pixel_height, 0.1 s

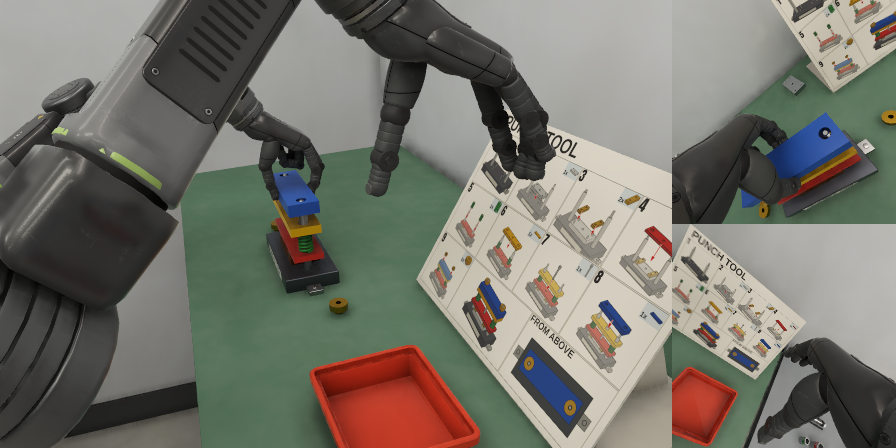R 78 155 445, 0 100 0, 96 0 26, 96, tips 15 -12 123, 21 106 124, 4 106 125, -13 107 122, -28 104 102. L -99 343 938, 0 100 0, -97 0 -26, 43, tips 15 -18 125, 23 -76 125, 6 -76 125, -10 -40 61, -21 -40 55. Base. Camera 483, -3 40 92, 100 7 0

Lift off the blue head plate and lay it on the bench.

R447169327 L288168175500500500485t505453480i498526493m499525490r500500498l500500498 B500500500
